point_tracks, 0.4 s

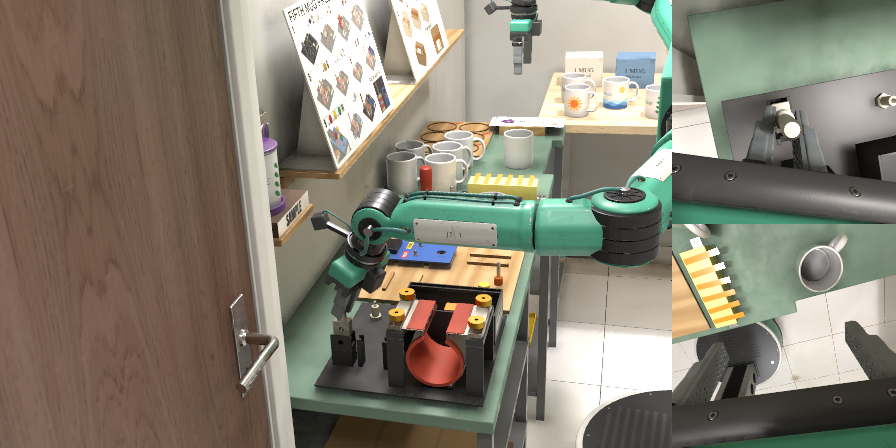R 488 -418 2265, 7 92 39, 38 -39 84, 110. L 12 145 1503, -27 75 60, 61 -35 71, 16. Base. Camera 849, -7 -92 -39
0: (522.5, 16.9, 2.218)
1: (516.6, 69.2, 2.211)
2: (526.8, 57.5, 2.320)
10: (361.4, 255.9, 1.431)
11: (348.0, 302.1, 1.516)
12: (335.4, 310.8, 1.490)
base: (0.000, 0.000, 0.000)

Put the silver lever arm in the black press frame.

0: (522.6, 16.8, 2.218)
1: (516.7, 69.1, 2.211)
2: (526.9, 57.5, 2.320)
10: (371.5, 266.1, 1.433)
11: (348.5, 310.4, 1.514)
12: (341.2, 315.2, 1.498)
